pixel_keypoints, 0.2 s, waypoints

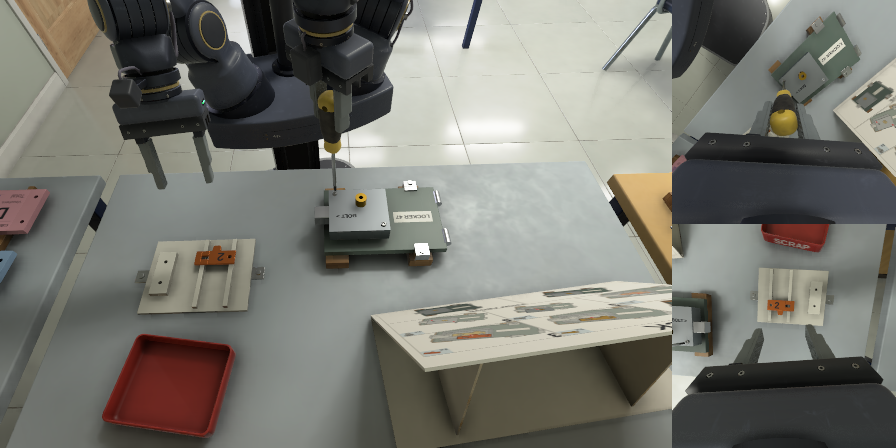R -231 -72 571, 8 84 54, -99 14 -8, 60. L -7 -155 533, 4 56 83, 69 58 -43, 33. Base. Camera 582, -2 -58 -82

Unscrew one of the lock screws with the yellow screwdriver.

R323309500 L489212503497350499490322503 B500500500
